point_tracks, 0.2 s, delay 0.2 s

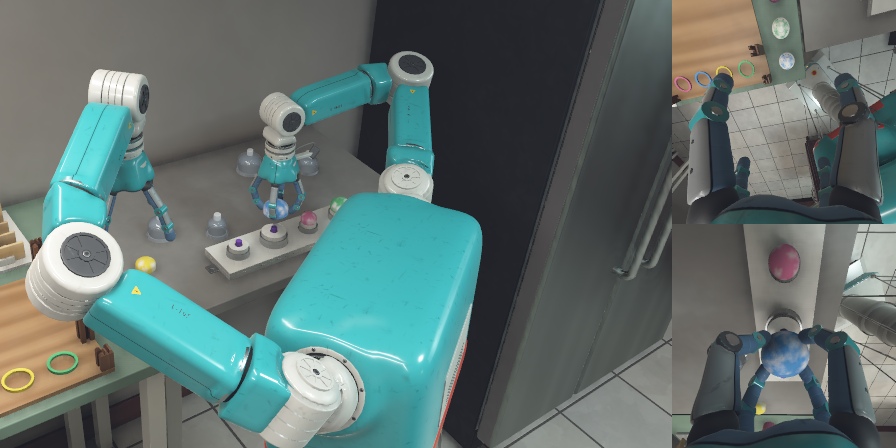R -124 -37 1650, -9 82 57, -12 56 -82, 46, tips 0 -28 123, 30 0 123, 0 32 123, -30 0 123. L -322 -3 1224, -9 82 57, 33 -51 79, 126, tips 0 73 123, 73 0 123, 0 -73 123, -73 0 123. Base. Camera 1023, 10 -82 -57
0: (278.7, 155.4, 1.581)
1: (278.5, 196.9, 1.677)
2: (272.6, 214.0, 1.622)
3: (0.000, -0.028, 0.123)
4: (0.030, 0.000, 0.123)
5: (0.000, 0.032, 0.123)
6: (-0.030, 0.000, 0.123)
10: (122.1, 153.4, 1.156)
11: (151.1, 197.8, 1.282)
12: (99.8, 246.1, 1.166)
13: (0.000, 0.073, 0.123)
14: (0.073, 0.000, 0.123)
15: (0.000, -0.073, 0.123)
16: (-0.073, 0.000, 0.123)
base: (0.000, 0.000, 0.000)

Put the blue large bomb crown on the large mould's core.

0: (278.6, 157.6, 1.585)
1: (277.7, 200.9, 1.674)
2: (273.1, 214.1, 1.631)
3: (0.000, -0.015, 0.118)
4: (0.014, 0.000, 0.117)
5: (0.000, 0.014, 0.117)
6: (-0.013, 0.000, 0.117)
10: (122.2, 153.4, 1.156)
11: (151.1, 197.8, 1.282)
12: (99.9, 246.1, 1.166)
